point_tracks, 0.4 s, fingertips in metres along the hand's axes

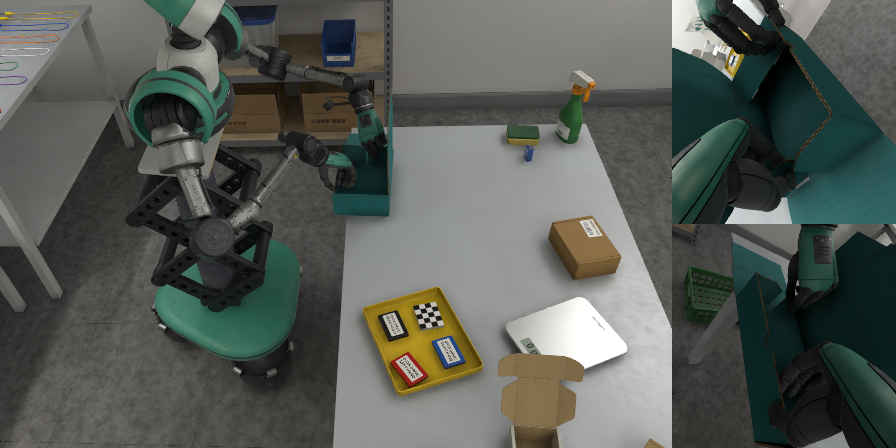R 0 -107 1688, 11 78 61, 73 -48 49, 15, tips 18 36 122, 21 62 123, 4 68 124, -13 67 121, -28 68 110. L 122 -208 1829, 41 66 63, 2 -69 72, 0, tips 16 -44 123, 16 -55 126, 6 -45 62, -10 -43 56, -22 -42 51. Base. Camera 1917, -6 -72 -70
0: (330.1, 147.8, 1.615)
1: (330.4, 187.5, 1.680)
2: (339.4, 181.9, 1.697)
3 thumb: (0.018, 0.036, 0.122)
4 index: (0.021, 0.062, 0.123)
5 middle: (0.004, 0.068, 0.124)
6 ring: (-0.013, 0.067, 0.121)
7 little: (-0.028, 0.068, 0.110)
10: (360.2, 124.0, 1.754)
11: (375.2, 152.4, 1.836)
12: (375.3, 156.4, 1.822)
13 thumb: (0.016, -0.044, 0.123)
14 index: (0.016, -0.055, 0.126)
15 middle: (0.006, -0.045, 0.062)
16 ring: (-0.010, -0.043, 0.056)
17 little: (-0.022, -0.042, 0.051)
base: (0.000, 0.000, 0.000)

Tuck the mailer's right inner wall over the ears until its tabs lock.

0: (332.3, 148.9, 1.616)
1: (331.8, 188.9, 1.680)
2: (342.2, 182.8, 1.698)
3 thumb: (0.019, 0.036, 0.120)
4 index: (0.021, 0.066, 0.123)
5 middle: (0.004, 0.074, 0.123)
6 ring: (-0.013, 0.078, 0.121)
7 little: (-0.028, 0.079, 0.110)
10: (361.0, 126.9, 1.761)
11: (375.4, 155.0, 1.845)
12: (375.6, 159.1, 1.830)
13 thumb: (0.021, -0.078, 0.102)
14 index: (0.025, -0.016, 0.102)
